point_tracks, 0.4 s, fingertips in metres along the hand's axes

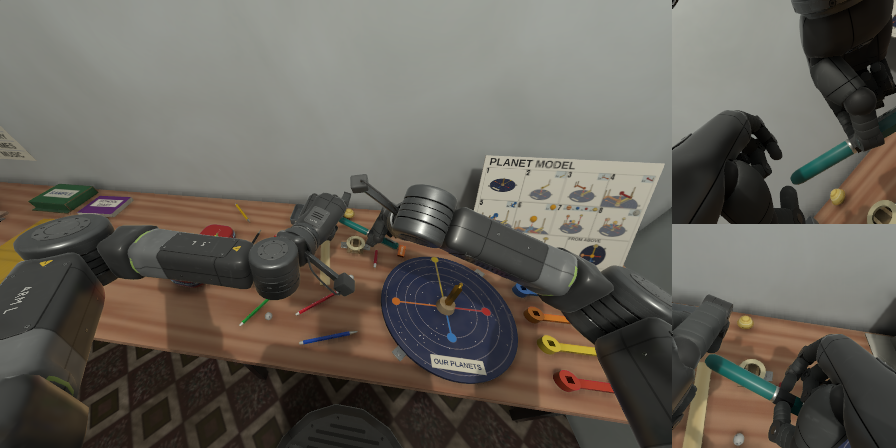R 83 28 525, -36 57 74, 42 -61 67, 4, tips 17 33 107, 19 59 109, 7 45 63, -10 43 56, -21 42 51. L 7 -12 516, 20 6 98, -42 91 3, 17, tips 17 -24 106, 17 -70 107, 6 -44 74, -10 -40 66, -22 -39 59. Head 9 38. Camera 554, -2 -71 -70
0: (399.8, 202.6, 0.436)
1: (368.9, 238.5, 0.517)
2: (372.1, 231.9, 0.533)
3 thumb: (0.017, 0.033, 0.107)
4 index: (0.019, 0.059, 0.109)
5 middle: (0.007, 0.045, 0.063)
6 ring: (-0.010, 0.043, 0.056)
7 little: (-0.021, 0.042, 0.051)
10: (325.6, 212.3, 0.399)
11: (334.8, 225.2, 0.517)
12: (341.6, 210.5, 0.516)
13 thumb: (0.017, -0.024, 0.106)
14 index: (0.017, -0.070, 0.107)
15 middle: (0.006, -0.044, 0.074)
16 ring: (-0.010, -0.040, 0.066)
17 little: (-0.022, -0.039, 0.059)
head: (0.150, 0.658)

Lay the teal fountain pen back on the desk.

0: (400.0, 202.6, 0.436)
1: (369.4, 237.9, 0.518)
2: (372.1, 232.4, 0.532)
3 thumb: (0.020, 0.057, 0.090)
4 index: (0.023, 0.036, 0.091)
10: (342.8, 219.9, 0.416)
11: (347.7, 230.4, 0.534)
12: (354.6, 216.2, 0.533)
13 thumb: (0.017, -0.023, 0.106)
16 ring: (-0.010, -0.040, 0.067)
17 little: (-0.021, -0.040, 0.059)
